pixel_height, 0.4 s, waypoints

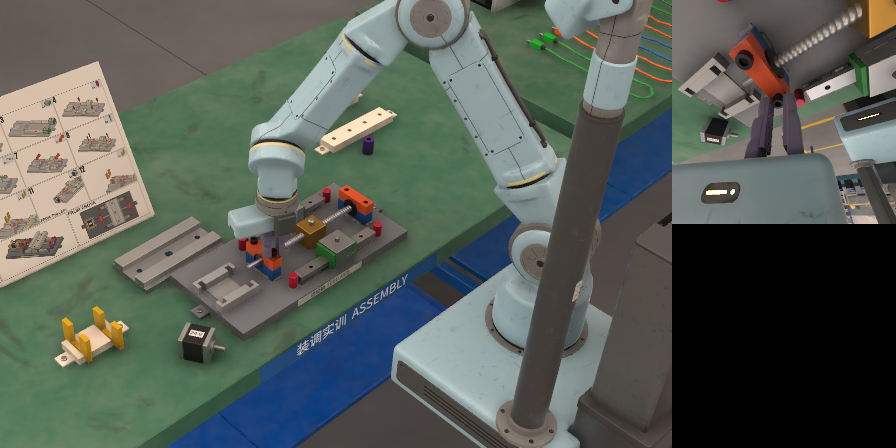R -46 1137 1327, 0 100 0, 90 0 43, 12. Base. Camera 1217, 3 63 77, 100 -4 0

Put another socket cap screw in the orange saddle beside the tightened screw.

R276248080500605500488 B500500500
